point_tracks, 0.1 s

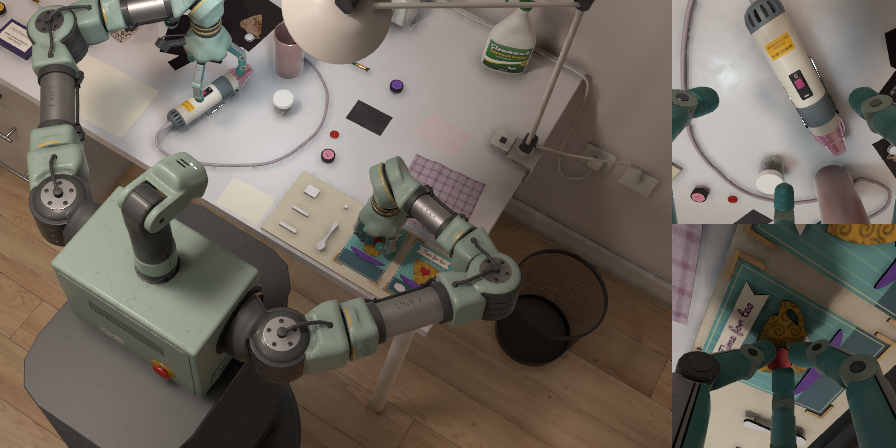R 84 33 1856, -8 47 88, -53 73 -44, 11, tips 0 -16 147, 11 6 147, -11 6 147. L -264 -314 1890, -7 47 88, -68 -67 30, 105, tips 0 61 147, 53 -30 147, -53 -30 146. Base. Camera 1678, 8 -47 -88
0: (383.3, 211.0, 1.750)
1: (379.8, 233.4, 1.862)
2: (372.1, 244.5, 1.849)
3: (0.000, -0.016, 0.147)
4: (0.011, 0.006, 0.147)
5: (-0.011, 0.006, 0.147)
10: (206.3, 35.9, 1.784)
11: (190.3, 54.9, 1.908)
12: (228.6, 91.8, 1.871)
13: (0.000, 0.061, 0.147)
14: (0.053, -0.030, 0.147)
15: (-0.053, -0.030, 0.146)
base: (0.000, 0.000, 0.000)

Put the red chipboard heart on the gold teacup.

0: (382.7, 212.1, 1.755)
1: (377.9, 236.4, 1.865)
2: (372.9, 243.5, 1.856)
3: (0.000, -0.012, 0.146)
4: (0.008, 0.004, 0.146)
5: (-0.008, 0.003, 0.145)
10: (206.3, 36.0, 1.784)
11: (190.4, 55.1, 1.908)
12: (228.5, 91.8, 1.871)
14: (0.052, -0.030, 0.147)
15: (-0.052, -0.030, 0.146)
